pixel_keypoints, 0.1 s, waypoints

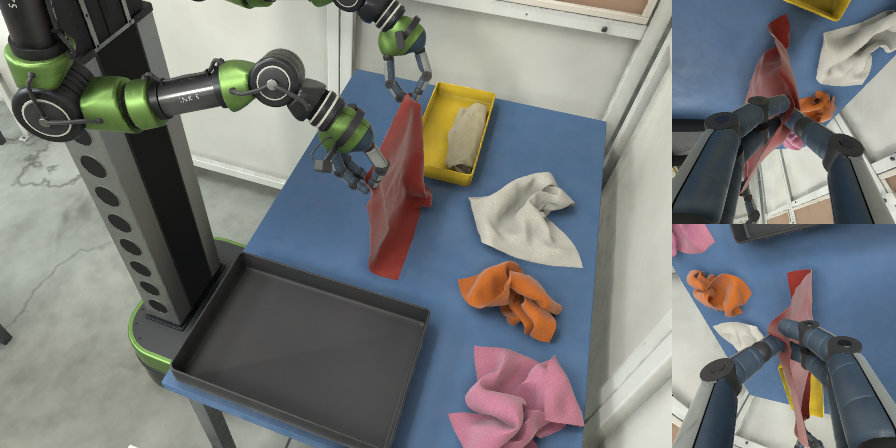R 55 -72 914, 36 62 70, -85 -10 52, 0, tips 0 -6 145, 12 3 146, -12 4 146. L 149 -252 1070, 21 88 42, 96 -11 -25, 0, tips 0 5 146, 12 -4 146, -12 -4 148. Base. Camera 892, 0 -66 -75

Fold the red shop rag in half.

R486367532516442529506441529t500522488i500482491m500485492 L545229525560318524550321524t500476485i500516492m500521488 B500500500
